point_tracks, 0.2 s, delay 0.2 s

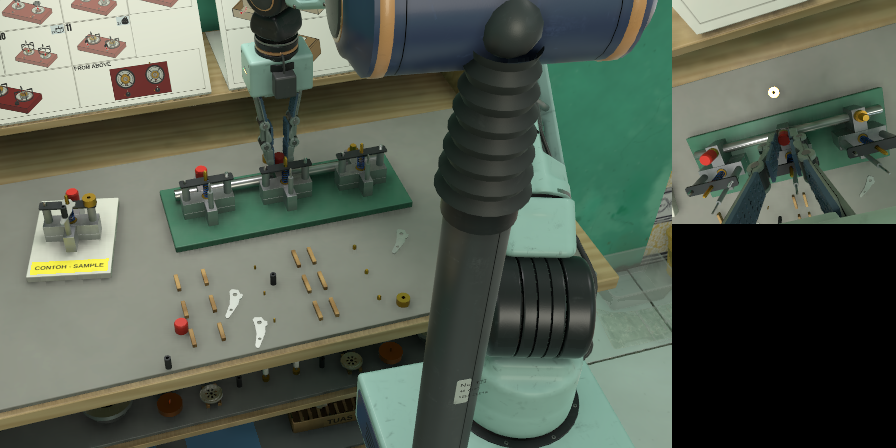R -91 -118 1478, -2 75 66, 95 -19 25, 18. Camera 979, 2 -75 -66
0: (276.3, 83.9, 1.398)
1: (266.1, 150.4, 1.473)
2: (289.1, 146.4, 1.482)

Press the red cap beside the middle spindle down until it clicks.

0: (276.2, 80.5, 1.394)
1: (261.2, 148.2, 1.467)
2: (293.5, 142.7, 1.480)
